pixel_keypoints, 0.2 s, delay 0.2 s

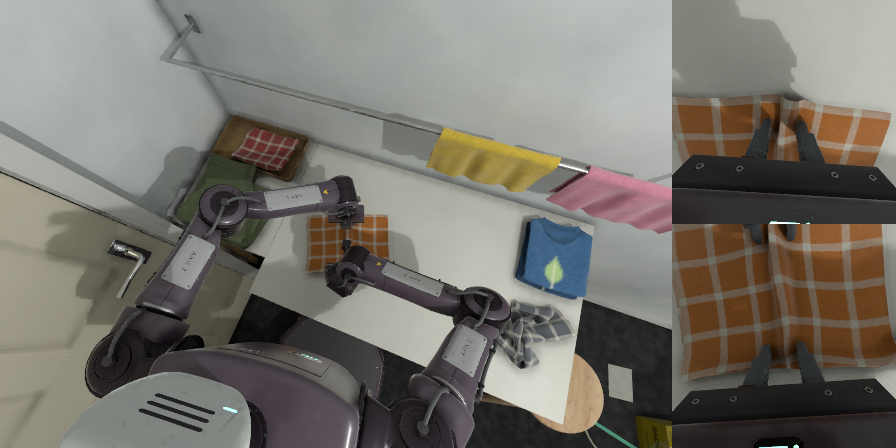R 36 138 980, 10 -4 99, 100 1 -10, 32. L 41 -7 1030, 9 25 96, 100 0 -10, 31. Base. Camera 988, -9 -32 -94

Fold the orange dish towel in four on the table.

R507573503504562502517562503 L509481503516495503504495502 B500500500
